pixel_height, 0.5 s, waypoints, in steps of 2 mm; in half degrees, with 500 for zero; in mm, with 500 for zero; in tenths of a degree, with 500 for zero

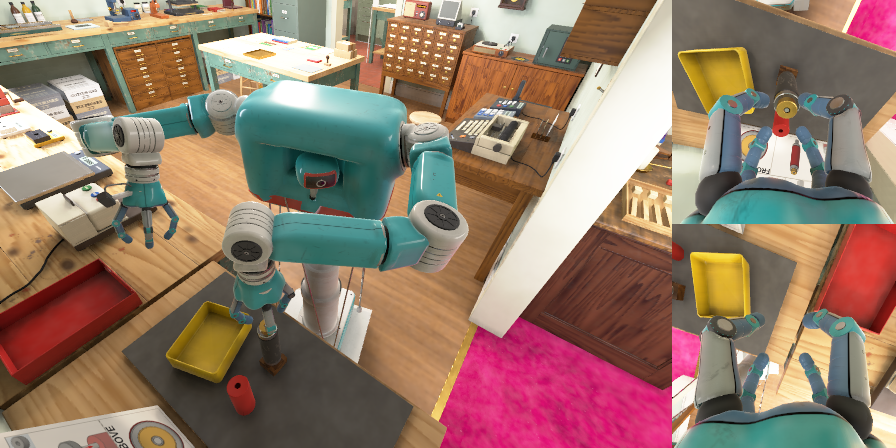R -388 492 489, -9 93 -35, -51 26 82, 58, tips 0 -36 123, 35 0 123, 0 35 123, -35 0 123. L -111 524 326, -1 100 2, 91 0 42, 46, tips 0 30 123, 30 0 123, 0 -30 123, -30 0 123. Base. Camera 1595, 3 67 74, 100 -5 0

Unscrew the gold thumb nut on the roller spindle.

R147235552500500500501t500500500i500500500m500500500r500500500 L266320525499516500499t500500500i501500500m500499500r499500500 B499500501
